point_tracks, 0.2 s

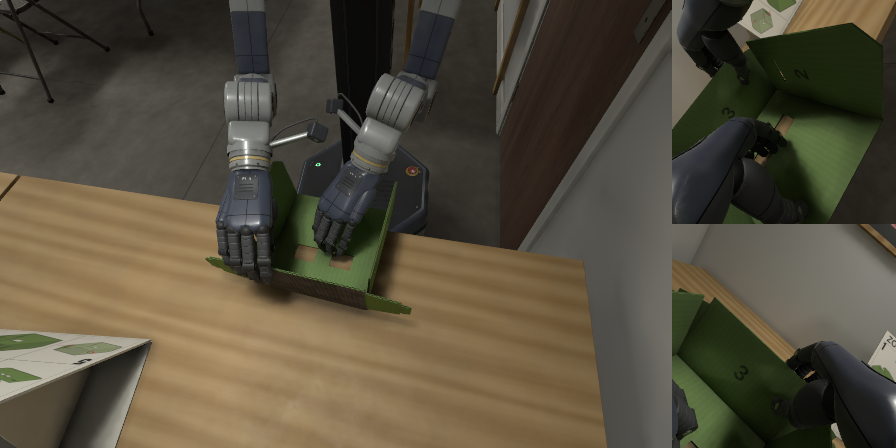R -104 57 590, 7 85 53, -3 53 -85, 21, tips 15 39 125, 21 81 125, 4 70 125, -13 66 122, -27 70 109. L 10 3 699, 7 56 82, 70 -62 36, 71, tips 15 -7 125, 21 -93 126, 4 -92 125, -12 -95 121, -27 -94 108. Base. Camera 601, -7 -55 -83
0: (252.7, 190.1, 0.527)
1: (269.1, 252.4, 0.607)
2: (264.2, 268.9, 0.572)
3: (0.015, 0.039, 0.125)
4: (0.021, 0.081, 0.125)
5: (0.004, 0.070, 0.125)
6: (-0.013, 0.066, 0.122)
7: (-0.027, 0.070, 0.109)
10: (336.3, 181.5, 0.600)
11: (357.7, 209.5, 0.715)
12: (323.0, 240.6, 0.682)
13: (0.015, -0.007, 0.125)
14: (0.021, -0.093, 0.126)
15: (0.004, -0.092, 0.125)
16: (-0.012, -0.095, 0.121)
17: (-0.027, -0.094, 0.108)
base: (0.000, 0.000, 0.000)

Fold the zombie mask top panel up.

0: (255.9, 188.0, 0.535)
1: (271.0, 251.4, 0.613)
2: (266.7, 265.7, 0.581)
3: (0.015, 0.043, 0.125)
4: (0.021, 0.080, 0.125)
5: (0.004, 0.068, 0.125)
6: (-0.012, 0.066, 0.122)
7: (-0.027, 0.069, 0.109)
10: (338.3, 185.8, 0.608)
11: (360.5, 210.8, 0.725)
12: (323.9, 244.2, 0.691)
13: (0.015, -0.001, 0.124)
15: (0.004, -0.093, 0.126)
16: (-0.012, -0.094, 0.121)
17: (-0.027, -0.095, 0.107)
